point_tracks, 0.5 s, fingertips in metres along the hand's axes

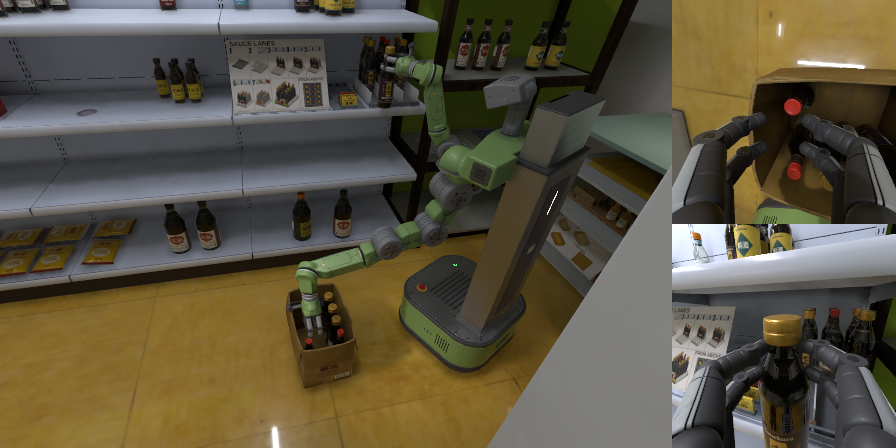R 224 -684 1509, -50 -54 68, 86 -29 42, 23, tips 18 -20 145, 18 19 145, -18 31 146, -18 -31 146. L -89 412 1404, 5 92 38, -28 -35 90, 39, tips 18 28 146, 18 -27 147, -18 -27 146, -18 27 147. Base. Camera 1489, 3 -80 -60
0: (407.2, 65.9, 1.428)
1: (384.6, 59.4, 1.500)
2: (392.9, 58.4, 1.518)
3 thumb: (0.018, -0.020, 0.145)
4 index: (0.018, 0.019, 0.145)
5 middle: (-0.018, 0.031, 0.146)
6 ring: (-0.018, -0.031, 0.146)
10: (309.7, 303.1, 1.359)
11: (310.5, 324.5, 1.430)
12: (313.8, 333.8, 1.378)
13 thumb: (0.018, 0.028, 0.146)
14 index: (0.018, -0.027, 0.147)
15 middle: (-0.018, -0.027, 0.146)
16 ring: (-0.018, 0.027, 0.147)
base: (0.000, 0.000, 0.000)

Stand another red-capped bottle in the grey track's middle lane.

0: (400.5, 60.0, 1.484)
1: (380.4, 53.9, 1.560)
2: (385.8, 53.3, 1.572)
3 thumb: (0.018, 0.006, 0.132)
4 index: (0.018, -0.020, 0.123)
5 middle: (-0.018, -0.020, 0.117)
6 ring: (-0.018, 0.020, 0.118)
10: (309.2, 308.8, 1.399)
11: (310.7, 331.9, 1.459)
12: (313.8, 339.9, 1.404)
13 thumb: (0.019, 0.028, 0.146)
15 middle: (-0.018, -0.027, 0.147)
